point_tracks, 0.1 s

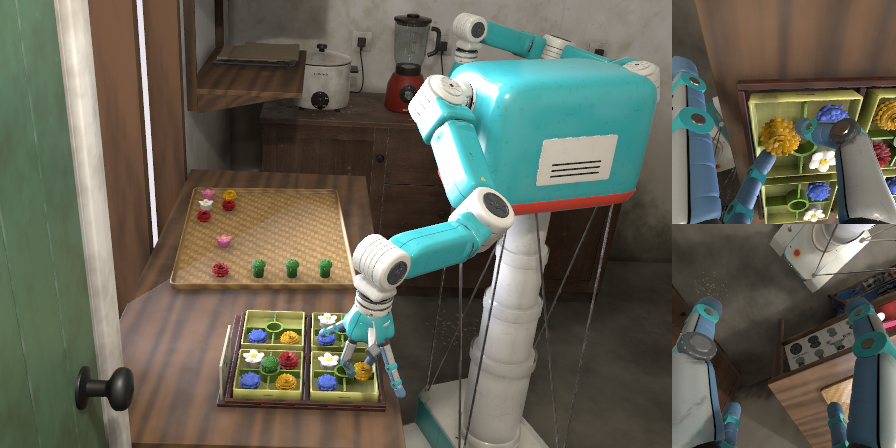R 337 -317 1899, -5 90 43, -94 10 -32, 126, tips 0 -73 123, 72 0 123, 0 72 123, -72 0 123. L 43 242 1189, -13 86 50, -70 27 -66, 29, tips 0 22 123, 89 0 115, 0 -20 123, -93 0 111. Base. Camera 792, 5 -90 -43
0: (464.3, 62.7, 1.847)
1: (482.0, 105.5, 1.922)
2: (434.6, 108.0, 1.875)
3: (0.000, -0.073, 0.123)
4: (0.072, 0.000, 0.123)
5: (0.000, 0.072, 0.123)
6: (-0.072, 0.000, 0.123)
10: (371.1, 308.7, 1.129)
11: (350.2, 370.6, 1.173)
12: (369.5, 359.0, 1.205)
13: (0.000, 0.022, 0.123)
14: (0.089, 0.000, 0.115)
15: (0.000, -0.020, 0.123)
16: (-0.093, 0.000, 0.111)
base: (0.000, 0.000, 0.000)

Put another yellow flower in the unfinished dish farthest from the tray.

10: (371.2, 309.1, 1.131)
11: (353.4, 369.2, 1.179)
12: (366.8, 361.0, 1.202)
13: (0.000, 0.020, 0.122)
14: (0.093, 0.000, 0.111)
15: (0.000, -0.018, 0.122)
16: (-0.094, 0.000, 0.111)
